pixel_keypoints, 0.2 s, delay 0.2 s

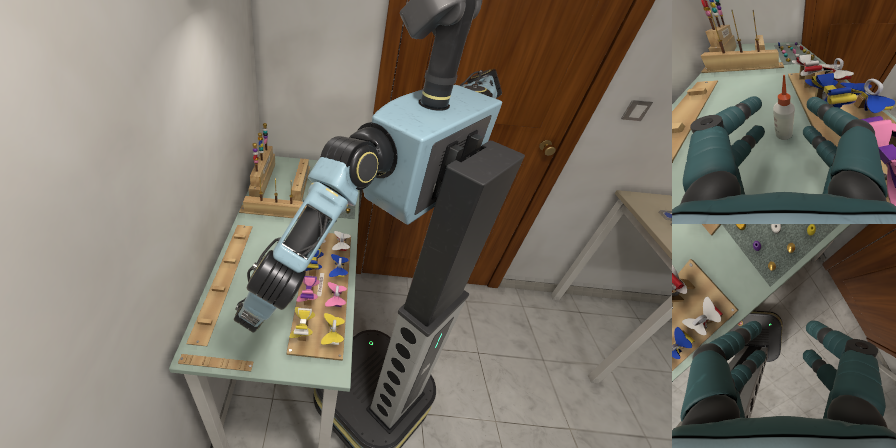R 172 -169 1360, -19 67 71, 67 -44 60, 45, tips 19 -31 131, 19 31 131, -19 30 131, -19 -30 131. L -178 148 1172, 22 -44 87, 97 22 -14, 46, tips 19 31 131, 19 -31 131, -19 -31 131, -19 31 131. Base. Camera 963, 7 -76 -65

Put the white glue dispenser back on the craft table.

R555391500541434502549427498t500500500i500500500m500500500r500500500 L424577428452546433429538435t500500500i500500500m500500500r500501500 B500500500
